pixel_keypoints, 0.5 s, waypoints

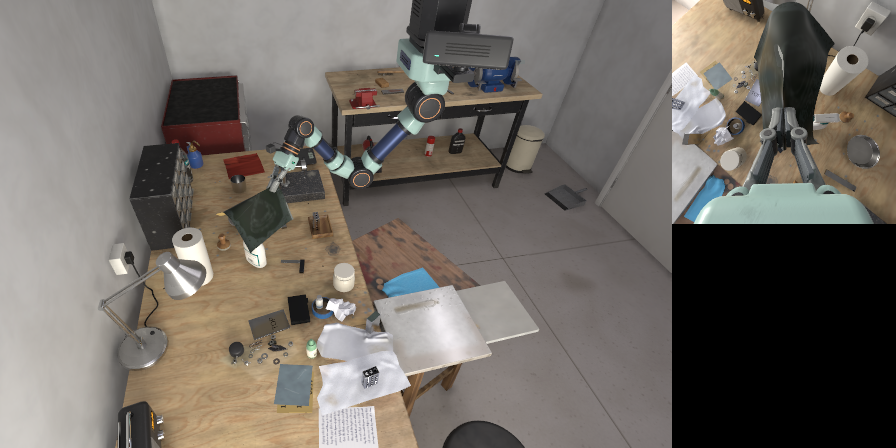R -224 -130 1431, -45 89 11, -77 -45 46, 2. Base. Camera 1334, 1 -74 -68

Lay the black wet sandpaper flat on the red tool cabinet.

R451398500439446498433441502 B473483487
